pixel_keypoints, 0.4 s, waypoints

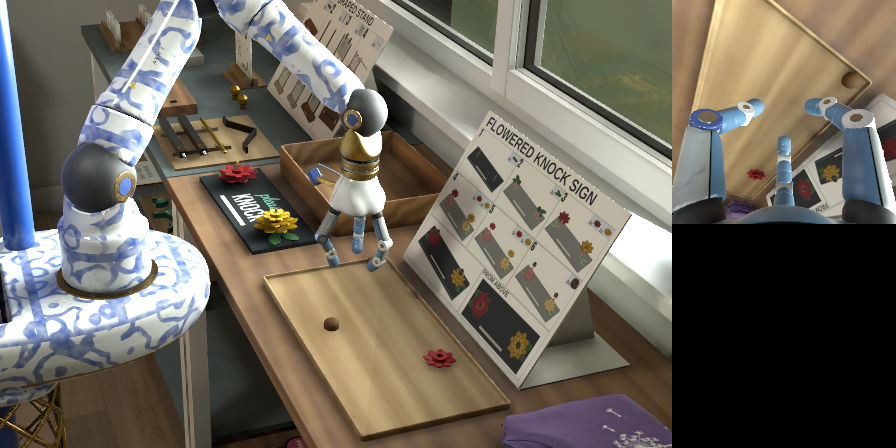R 30 52 1773, -5 89 45, 93 -13 35, 54, tips 0 -35 146, 30 18 147, -30 18 147. Base. Camera 930, 2 -89 -46

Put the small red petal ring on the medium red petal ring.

R574520439547630439592613443t500500500i500500500m500500500 B500500500
